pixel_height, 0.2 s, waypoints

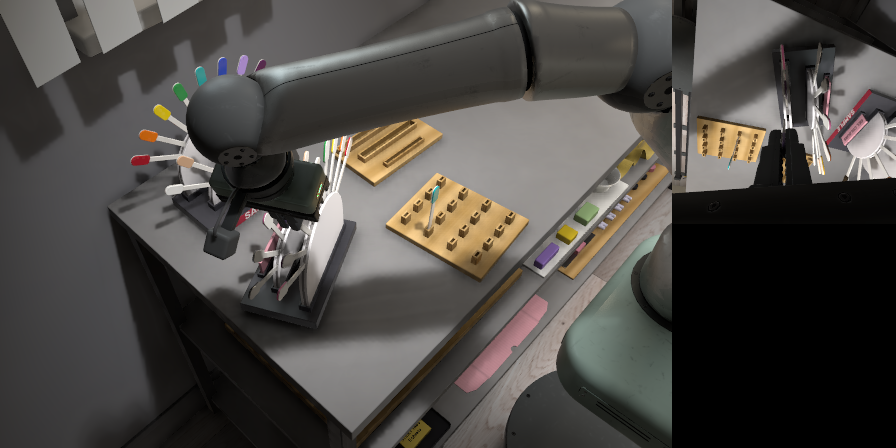R -78 554 487, 11 94 32, -95 1 31, 3. Camera 793, -3 76 65, 100 4 0

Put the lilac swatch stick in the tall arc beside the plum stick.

R288219232500499501497
